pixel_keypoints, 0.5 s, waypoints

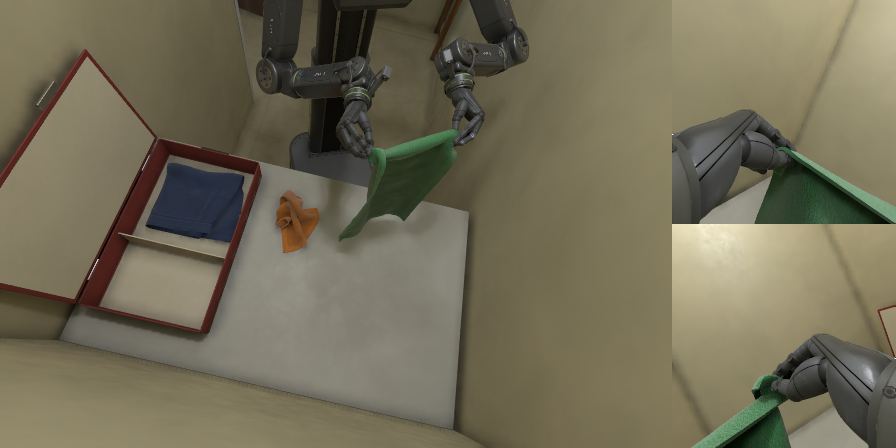R 67 -155 704, 45 89 -6, -75 34 -57, 1, tips 13 32 105, 19 44 106, 4 46 107, -10 38 102, -23 40 92. L 262 -188 739, -50 87 2, -81 -47 34, 0, tips 10 -36 105, 19 -45 106, 2 -44 106, -10 -38 102, -23 -40 92. Base. Camera 1097, 10 -35 -93

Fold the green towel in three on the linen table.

R505315500533387497528389502t505536479i496475487m500487493r500500500l500500500 L644301500613369500621374500t508462477i496522489m502512493r500500500l500500500 B500500500
